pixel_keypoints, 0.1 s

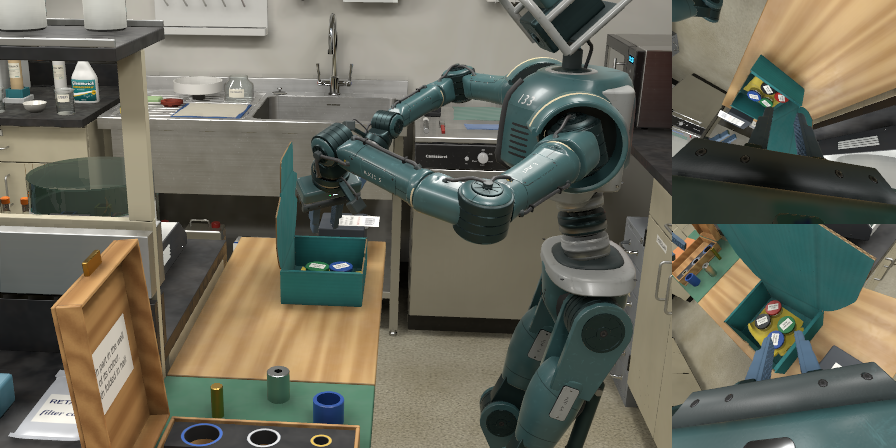R 20 -69 1990, -48 80 -35, -71 -12 70, 30. L -22 -1 1660, -8 65 76, -93 22 -29, 30. Base. Camera 760, 1 -94 -33

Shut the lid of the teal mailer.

R522387513510447510492445508 L477430501461494505487488502 B500500500
